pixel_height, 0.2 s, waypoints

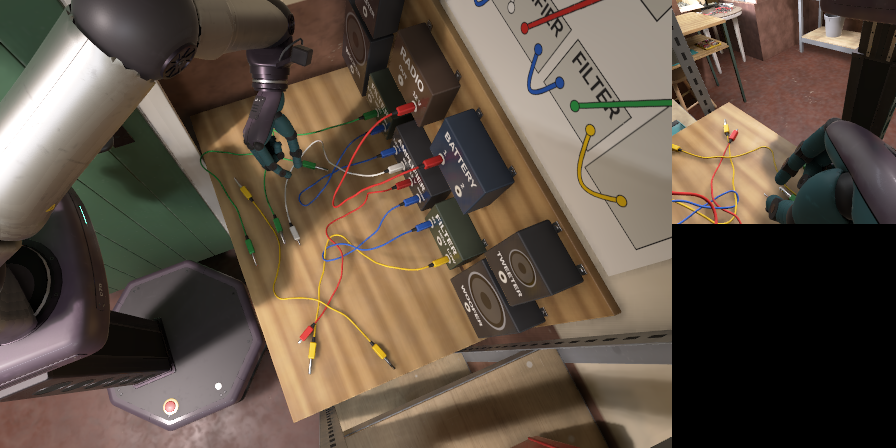R -55 702 333, 48 76 -43, -68 1 -74, 3, tips 15 35 124, 15 61 126, 7 43 74, -10 40 66, -22 39 59. Base. Camera 892, 4 95 30, 100 -4 0

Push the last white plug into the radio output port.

R278178158500525501497t500506498i501493498m500500500r499500500l500500500 B500500500
